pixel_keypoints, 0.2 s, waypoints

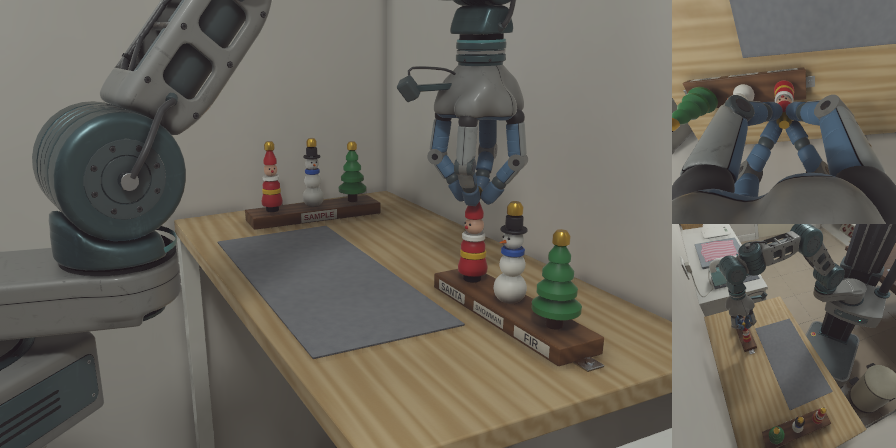R 181 -45 880, 3 95 30, 45 -28 85, 14, tips 0 -16 157, 17 0 157, 0 17 157, -16 0 158. Camera 370, -2 -95 -30

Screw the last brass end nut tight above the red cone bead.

R640306500631448510642445490t500509496i487500493m500489494r513500493
